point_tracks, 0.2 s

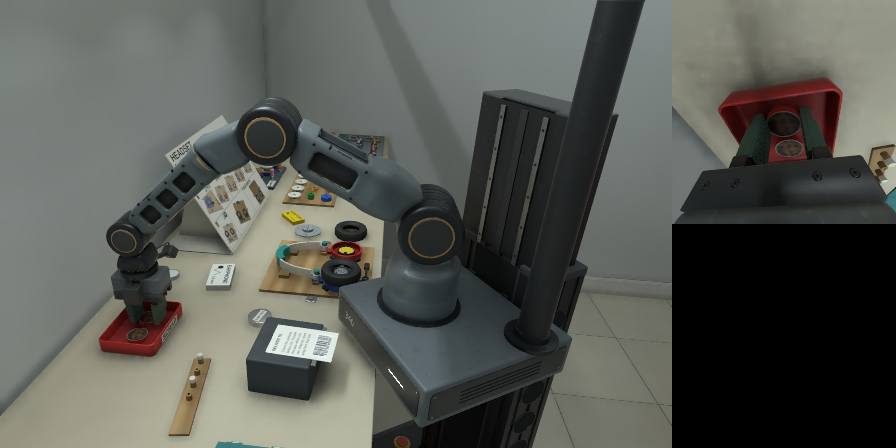R -385 184 965, -2 90 44, 100 6 -7, 38. Base. Camera 621, 3 -90 -44
0: (137.6, 262.7, 0.912)
1: (133.5, 312.0, 0.967)
2: (161.1, 314.1, 0.963)
base: (0.000, 0.000, 0.000)

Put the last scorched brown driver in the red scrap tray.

0: (138.0, 264.9, 0.914)
1: (135.3, 314.1, 0.969)
2: (160.0, 316.0, 0.965)
